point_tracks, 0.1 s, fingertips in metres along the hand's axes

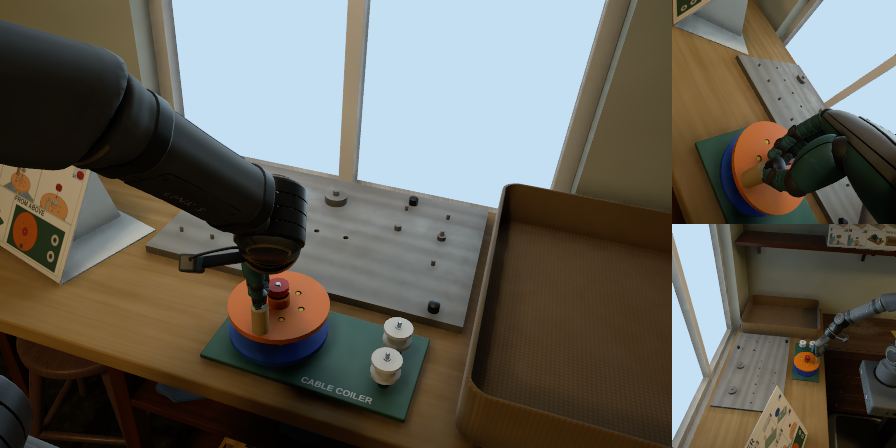R -96 86 718, -8 82 57, -8 -58 81, 10, tips 13 26 104, 21 47 106, 6 51 106. Base. Camera 613, 4 -82 -56
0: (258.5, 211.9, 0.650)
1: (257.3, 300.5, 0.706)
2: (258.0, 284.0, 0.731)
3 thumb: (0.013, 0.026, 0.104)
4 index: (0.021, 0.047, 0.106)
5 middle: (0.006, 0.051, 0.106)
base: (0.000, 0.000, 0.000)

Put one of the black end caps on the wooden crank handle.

0: (258.2, 215.8, 0.653)
1: (257.2, 300.9, 0.713)
2: (257.6, 290.0, 0.729)
3 thumb: (0.013, 0.033, 0.103)
4 index: (0.019, 0.044, 0.104)
5 middle: (0.005, 0.047, 0.104)
